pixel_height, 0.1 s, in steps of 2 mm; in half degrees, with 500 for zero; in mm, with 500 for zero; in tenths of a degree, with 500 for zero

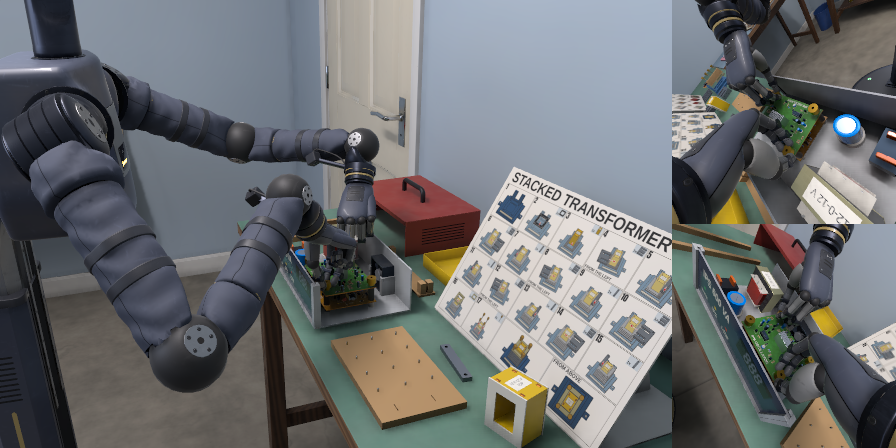R -26 504 996, -1 100 0, 63 0 78, 8, tips 13 35 124, 23 58 124, 5 57 124, -10 41 57, -22 41 51. L 18 505 1129, 0 100 -1, 16 1 99, 8, tips 16 -34 123, 24 -58 124, 6 -58 124, -10 -41 57, -22 -41 51. Base. Camera 1397, -1 37 93, 100 2 0

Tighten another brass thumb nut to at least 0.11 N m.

R325278447500502499492t502506498i500497499m500498499r500500500l501499500 L347250446501501500492t500495498i499502499m500502499r500500500l500500500
